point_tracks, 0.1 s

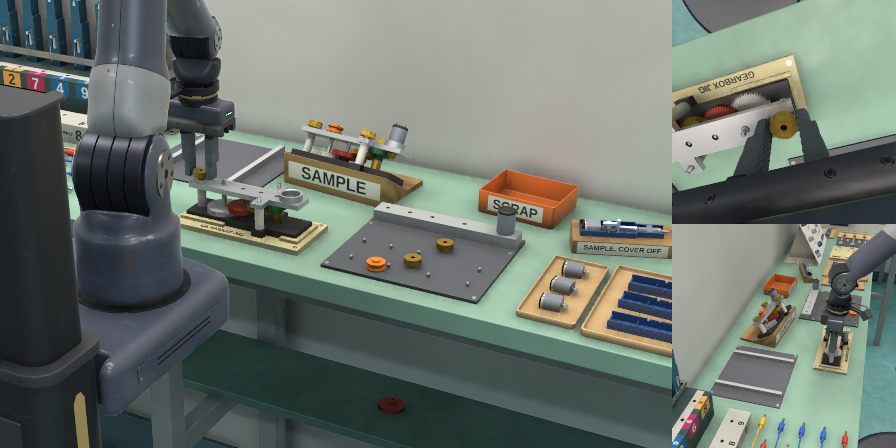R -222 -90 1843, -1 90 43, -90 -20 39, 29. Base. Camera 782, 1 -91 -42
0: (197.1, 99.2, 1.792)
1: (212.6, 171.3, 1.834)
2: (187.3, 165.9, 1.853)
base: (0.000, 0.000, 0.000)

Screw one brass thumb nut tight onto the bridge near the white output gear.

0: (197.0, 98.9, 1.792)
1: (205.1, 169.5, 1.839)
2: (194.6, 167.3, 1.847)
